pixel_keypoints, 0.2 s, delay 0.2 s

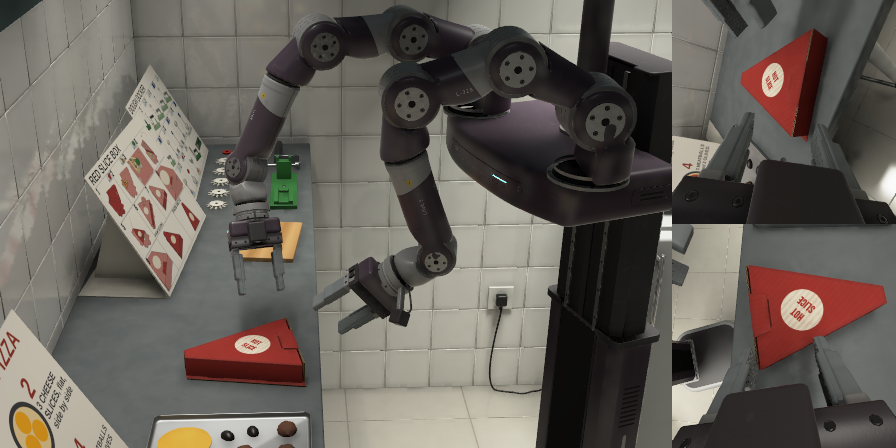R -139 115 1712, 14 98 -14, -97 10 -24, 60. L -7 156 1620, -78 49 39, 63 63 45, 60. Base. Camera 1824, 0 -91 -41

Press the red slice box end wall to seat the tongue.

R417491502447582503404590502 L552583496511651497483610496 B500500500
